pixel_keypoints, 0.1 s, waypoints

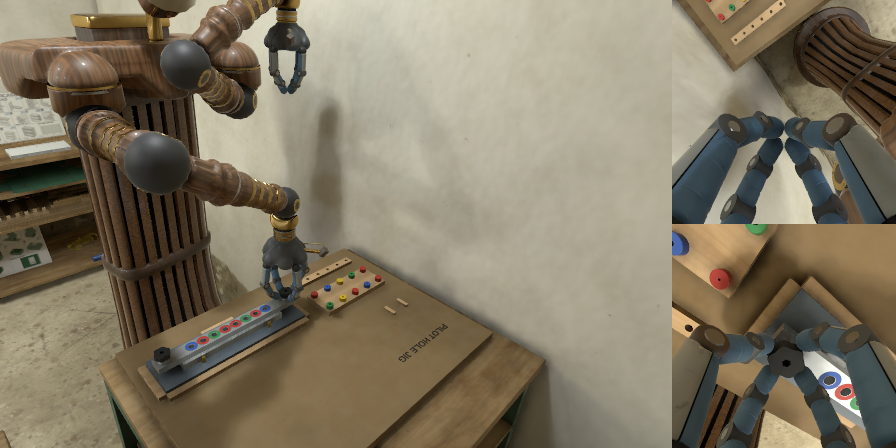R -148 193 1258, -5 88 47, -78 26 -56, 37, tips 0 -28 179, 32 -1 180, 1 28 179, -24 2 180. L -147 -414 1308, -5 88 46, -57 36 -74, 10, tips 0 14 179, 14 0 178, 0 -15 179, -14 0 178. Base. Camera 867, 4 -89 -46

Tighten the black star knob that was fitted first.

R448545500455595494442600506t500514493i477500488m499477488r521498487 L450231500449296502453294497i500500500m500500500r500500500 B500500500
